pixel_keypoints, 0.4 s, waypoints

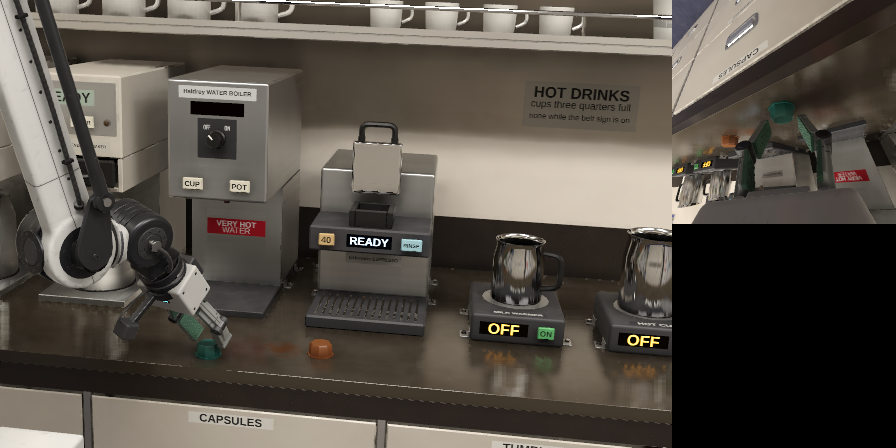R -194 169 1353, 29 63 72, -86 -16 48, 42. Camera 534, 4 -97 -24

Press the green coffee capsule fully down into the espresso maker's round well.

R341574497389650498359638497
